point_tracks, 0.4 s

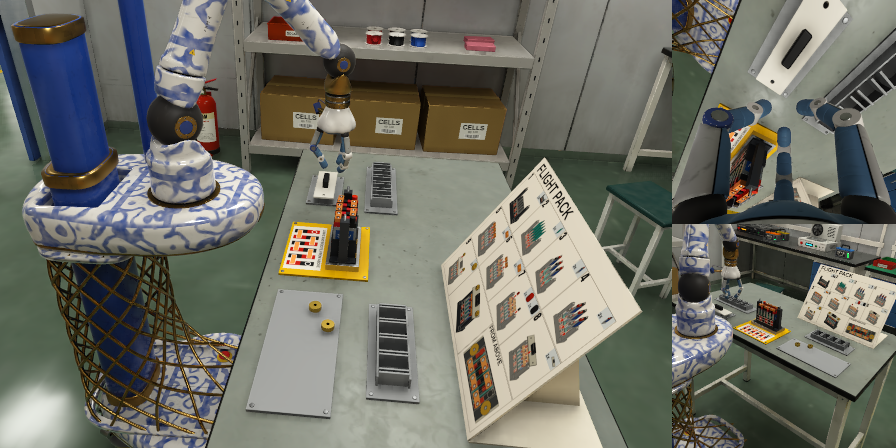R -3 -152 1284, -4 85 52, 100 2 5, 34, tips 0 -25 147, 22 13 147, -22 13 146. Base. Camera 658, 4 -85 -53
0: (335.9, 116.1, 1.222)
1: (323.0, 161.9, 1.283)
2: (344.7, 162.4, 1.286)
3: (0.000, -0.025, 0.147)
4: (0.022, 0.013, 0.147)
5: (-0.022, 0.013, 0.146)
base: (0.000, 0.000, 0.000)

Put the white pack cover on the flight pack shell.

0: (329.7, 123.0, 1.290)
1: (317.9, 165.6, 1.354)
2: (338.3, 167.0, 1.352)
